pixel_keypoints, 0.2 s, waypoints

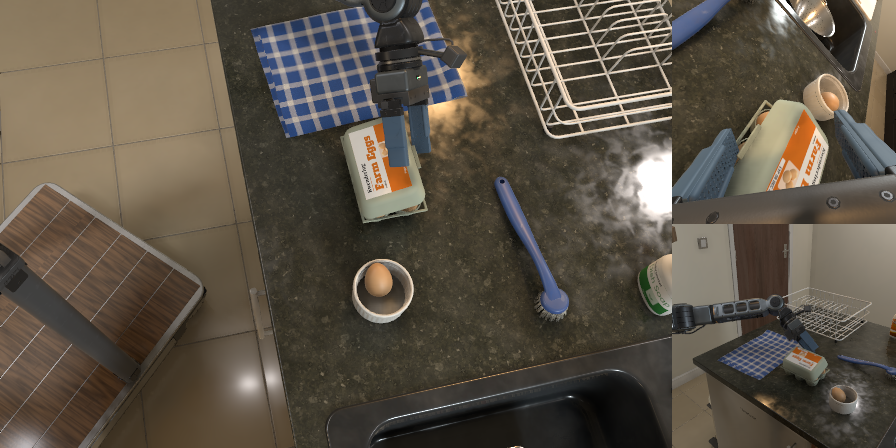R 112 -109 1016, 14 96 25, -42 28 -86, 94. Camera 995, 6 -38 -92

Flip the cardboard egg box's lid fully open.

R559256473580370475555391472
